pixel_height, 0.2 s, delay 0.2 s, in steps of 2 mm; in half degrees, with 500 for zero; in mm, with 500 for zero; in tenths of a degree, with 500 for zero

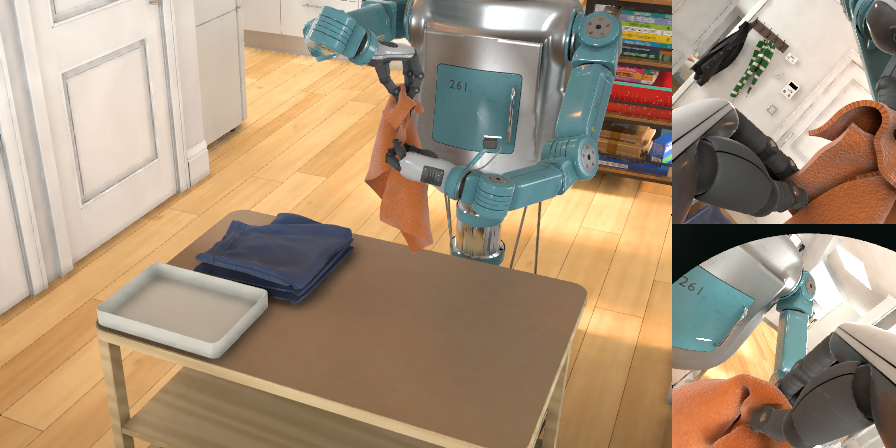R 137 568 1604, 31 94 14, 85 -35 39, 3, tips 23 34 125, 20 55 127, 4 48 124. L 125 664 1564, -36 -3 93, 92 16 36, 0, tips 15 -39 126, 21 -52 126, 3 -50 126. Base. Camera 1829, 0 47 88, 100 0 0

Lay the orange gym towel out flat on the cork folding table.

R404093630500500500497t494517494i499486496m500498499 L407143589487494483501t502480493i499514494m501505497 B500500500
